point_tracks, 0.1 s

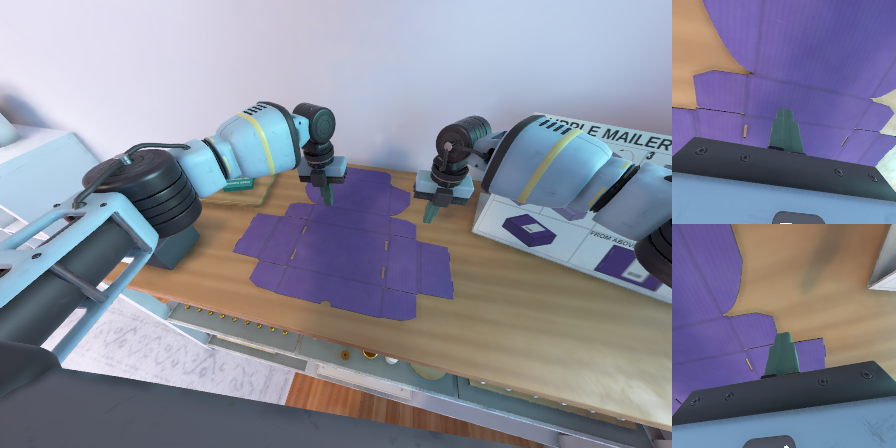R 234 -16 568, 0 67 74, 97 17 -15, 0. L -20 -65 612, 13 69 71, 96 8 -25, 0. Base. Head 8 48. Camera 471, 0 -67 -74
0: (444.4, 177.6, 0.479)
1: (423.1, 215.9, 0.570)
2: (431.2, 217.2, 0.567)
10: (319.8, 160.1, 0.526)
11: (331.1, 199.3, 0.609)
12: (324.1, 199.0, 0.614)
base: (0.000, 0.000, 0.000)
head: (0.132, 0.839)

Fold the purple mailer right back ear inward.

0: (444.0, 178.1, 0.482)
1: (422.8, 215.8, 0.573)
2: (430.9, 217.1, 0.570)
10: (319.9, 160.4, 0.526)
11: (331.3, 199.5, 0.610)
12: (324.3, 199.2, 0.615)
